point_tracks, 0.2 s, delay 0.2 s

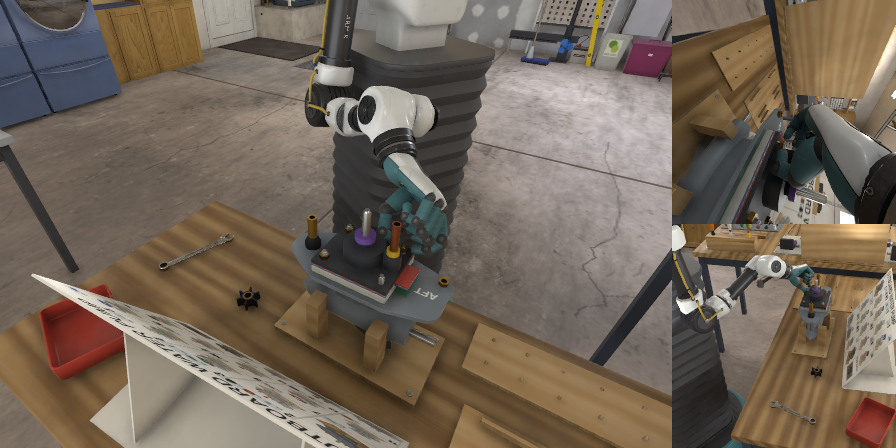R 96 41 543, -38 92 -6, 85 32 -41, 8, tips 17 31 106, 18 64 108, 6 43 74, -10 40 66, -22 40 59. Base. Camera 562, 1 -79 -61
0: (430.9, 176.1, 0.551)
1: (392.3, 247.8, 0.549)
2: (409.8, 254.6, 0.537)
3: (0.017, 0.031, 0.106)
4: (0.018, 0.064, 0.108)
5: (0.006, 0.043, 0.074)
6: (-0.010, 0.040, 0.066)
7: (-0.022, 0.040, 0.059)
base: (0.000, 0.000, 0.000)

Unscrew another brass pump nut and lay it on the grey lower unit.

0: (449.3, 184.2, 0.535)
1: (392.0, 245.1, 0.554)
2: (404.9, 255.4, 0.537)
3: (0.018, 0.031, 0.107)
4: (0.018, 0.063, 0.108)
6: (-0.010, 0.040, 0.065)
7: (-0.021, 0.039, 0.059)
